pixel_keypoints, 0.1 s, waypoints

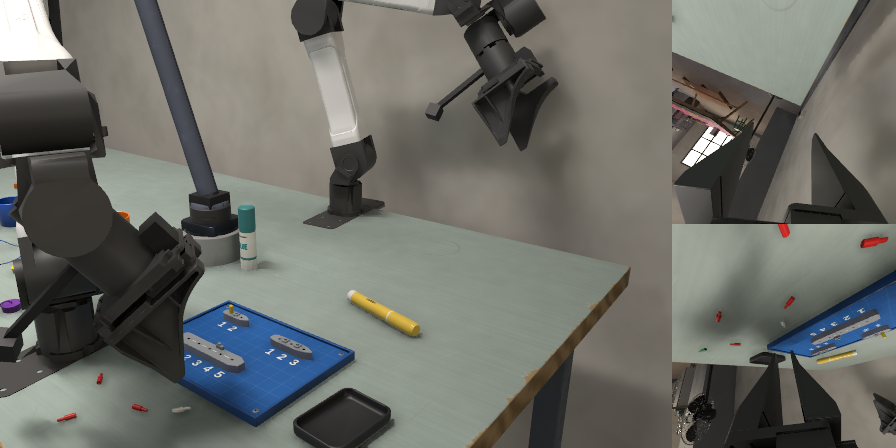R -152 131 566, 62 67 40, -26 -31 91, 18. L 278 -132 975, 37 88 -31, 63 1 77, 75. Camera 361, 0 -95 -32

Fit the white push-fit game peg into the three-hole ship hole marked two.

R239603506338742513335711511
